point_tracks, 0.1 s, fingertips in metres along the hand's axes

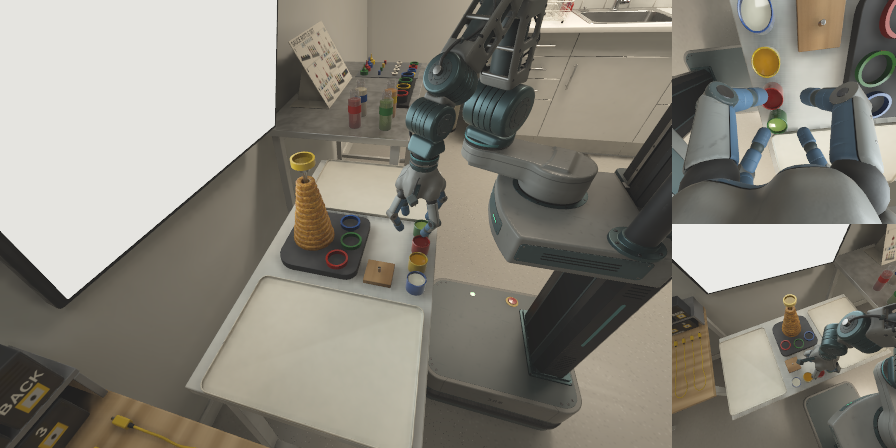R 198 -10 768, 6 73 68, -38 -61 69, 64, tips 0 -42 157, 42 0 157, 0 41 157, -42 0 157. Base. Camera 632, -6 -74 -67
0: (420.0, 179.3, 0.687)
1: (423.8, 229.5, 0.739)
2: (405.0, 209.3, 0.797)
3 thumb: (0.000, -0.042, 0.157)
4 index: (0.042, 0.000, 0.157)
5 middle: (0.000, 0.041, 0.157)
6 ring: (-0.042, 0.000, 0.157)
base: (0.000, 0.000, 0.000)

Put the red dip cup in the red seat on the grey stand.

0: (426.4, 187.2, 0.698)
1: (431.2, 235.2, 0.752)
2: (409.3, 216.7, 0.806)
3 thumb: (0.000, -0.041, 0.157)
4 index: (0.041, 0.000, 0.157)
5 middle: (0.000, 0.040, 0.157)
6 ring: (-0.041, 0.000, 0.157)
